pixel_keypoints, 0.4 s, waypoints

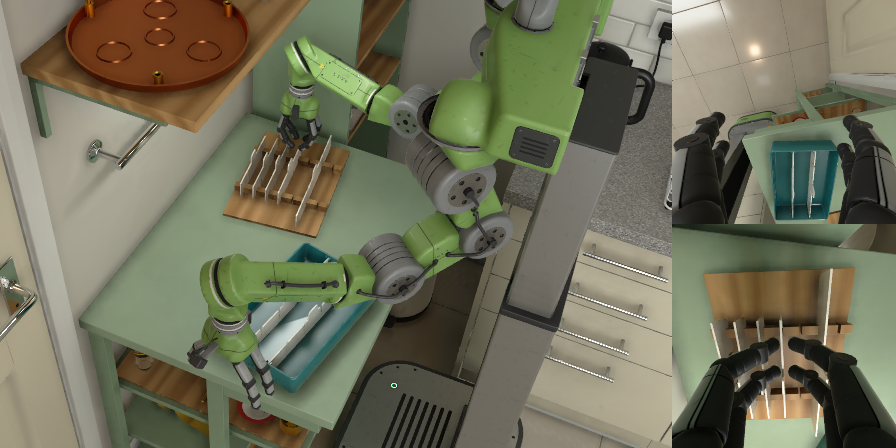R -93 -210 2174, -7 70 71, 96 24 -14, 9, tips 19 -12 147, 18 13 147, -18 12 147, -18 -12 147. L -187 264 1538, -8 69 72, -80 -47 37, 126, tips 18 74 147, 18 -74 147, -18 -74 147, -18 74 147. Base. Camera 2269, 8 -70 -71

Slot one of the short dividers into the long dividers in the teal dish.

R464314502458370502465373502t500500499i500500500m500500500r500500500 L394660500 B500500500
